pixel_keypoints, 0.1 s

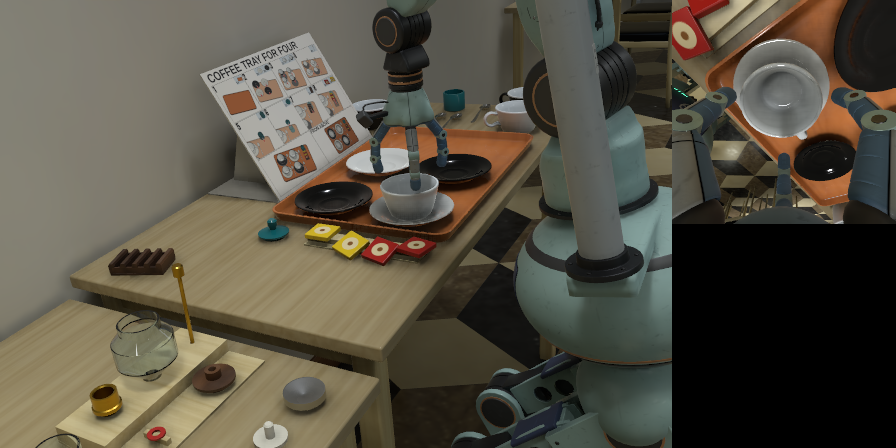R 136 -99 1263, 11 90 42, 0 -42 91, 116, tips 0 -66 146, 57 34 147, -57 33 147. Base. Camera 1305, -11 -90 -41

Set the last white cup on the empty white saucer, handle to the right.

R581295520589409520580372519t500500500i501500500m500500500
